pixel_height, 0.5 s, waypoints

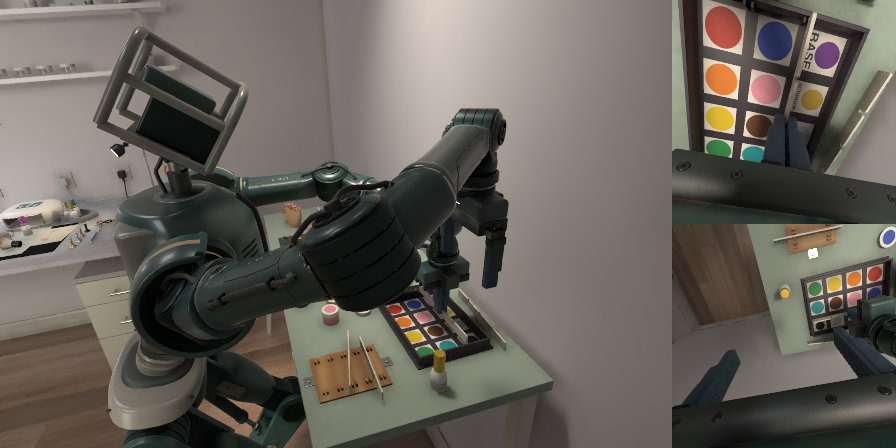R 189 320 531, 0 100 0, -26 0 96, 110. L 203 552 718, 1 100 0, 96 -1 27, 2. Base. Camera 596, -3 41 91, 100 7 0

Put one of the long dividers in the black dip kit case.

R466260276 L440309036499500501498 B500500500
